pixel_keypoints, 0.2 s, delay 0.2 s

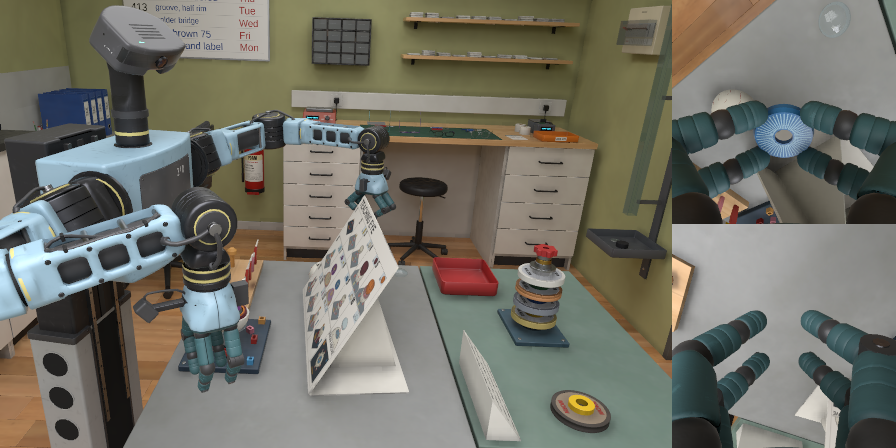R -170 200 714, -3 94 35, -50 -32 81, 24, tips 19 -20 132, 19 20 131, -19 20 131, -19 -20 131. L 92 -11 1412, -2 94 34, 81 22 -54, 19, tips 19 17 108, 19 -17 108, -19 -18 108, -19 17 108. Base. Camera 638, 3 -94 -34

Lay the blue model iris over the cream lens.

R372599500380727502372703497t500500500i500500500m500500500r500499500 L513379453514449458508446452t500499499i500503498m500503498r500497498 B500500500
